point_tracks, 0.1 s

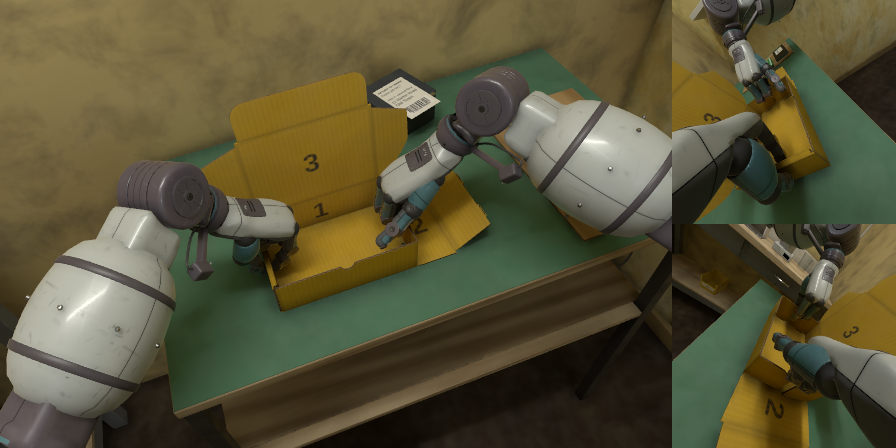R 127 -10 875, 11 53 84, -98 18 1, 0, tips 84 118 98, 33 62 90, 8 62 94. L -108 63 831, -5 58 82, -87 38 -32, 0, tips 22 -45 152, 28 -67 152, 9 -55 81. Base. Camera 710, -10 -63 -77
0: (410.4, 173.5, 0.774)
1: (415.3, 215.8, 0.875)
2: (403.7, 217.9, 0.875)
3: (0.084, 0.118, 0.098)
4: (0.033, 0.062, 0.090)
5: (0.008, 0.062, 0.094)
10: (263.3, 218.4, 0.733)
11: (262.5, 264.2, 0.828)
12: (273.7, 259.2, 0.834)
13: (0.022, -0.045, 0.152)
14: (0.028, -0.067, 0.152)
15: (0.009, -0.055, 0.081)
base: (0.000, 0.000, 0.000)

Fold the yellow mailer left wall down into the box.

0: (409.7, 178.6, 0.784)
1: (415.9, 220.1, 0.884)
2: (404.4, 222.3, 0.884)
3: (0.083, 0.118, 0.099)
4: (0.032, 0.062, 0.092)
5: (0.007, 0.064, 0.097)
10: (254.6, 222.0, 0.731)
11: (262.6, 264.3, 0.830)
12: (273.7, 258.6, 0.835)
13: (0.026, -0.076, 0.138)
14: (0.029, -0.045, 0.142)
15: (0.009, -0.056, 0.079)
